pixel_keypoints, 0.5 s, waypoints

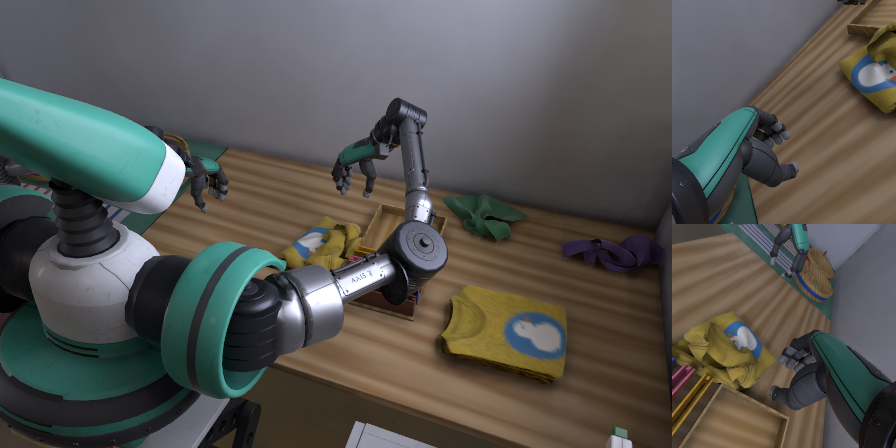R 43 -76 1167, 4 77 64, -93 -21 30, 35, tips 15 22 125, 21 72 125, 4 72 126, -13 73 122, -28 75 109. L -283 -53 1187, 4 77 64, -53 56 -64, 36, tips 15 -21 124, 21 -72 125, 4 -73 125, -13 -73 122, -28 -74 110. Base. Camera 1680, -3 -76 -65

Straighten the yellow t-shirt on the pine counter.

R509379507521451508500446505t500502500i500497500m500498500r500497500l500496500 L371404490376478494386462488t500493499i500506499m500504499r500503500l500502500 B500500500
